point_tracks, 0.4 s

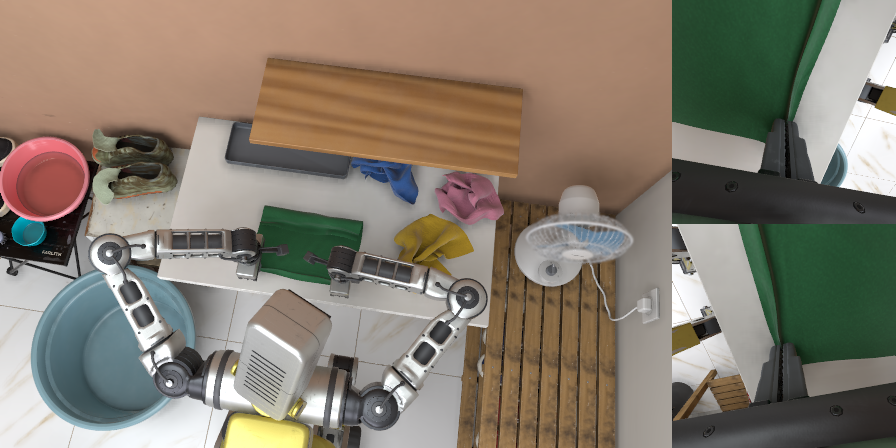R 18 153 1564, 2 32 95, 15 -94 32, 2. L -211 113 1583, 2 33 94, -15 93 -32, 2. Base. Camera 2320, -2 -33 -94
0: (341.4, 270.1, 1.451)
1: (341.2, 285.6, 1.561)
2: (342.4, 277.6, 1.568)
10: (248.2, 253.0, 1.470)
11: (254.7, 269.7, 1.580)
12: (256.3, 261.9, 1.587)
base: (0.000, 0.000, 0.000)

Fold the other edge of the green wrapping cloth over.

0: (341.8, 269.0, 1.443)
1: (341.7, 283.5, 1.554)
2: (342.8, 276.1, 1.560)
10: (247.6, 252.2, 1.463)
11: (254.3, 267.7, 1.574)
12: (255.7, 260.4, 1.580)
